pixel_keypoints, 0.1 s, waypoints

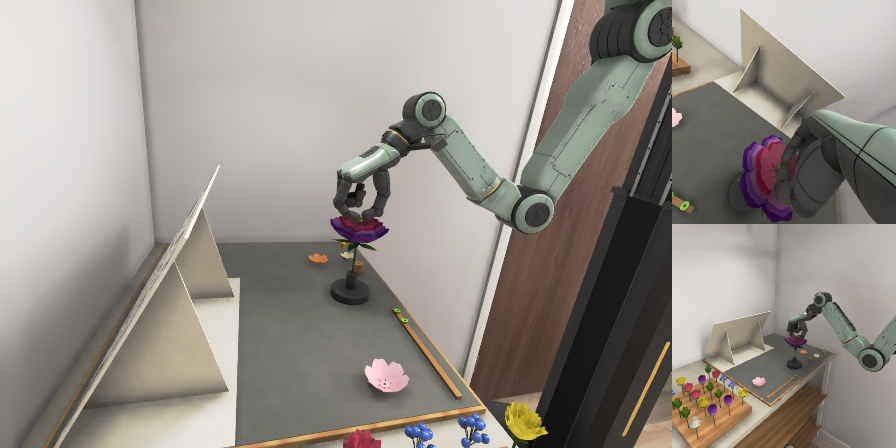R 46 -8 692, -9 95 31, -96 0 -27, 0, tips 22 41 129, 25 67 131, 8 53 86, -13 48 76. Base. Camera 391, 9 -95 -31

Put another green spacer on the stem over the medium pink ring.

R528409501526494502514494500t500499500i500501500m500500500r500500501 B500500500
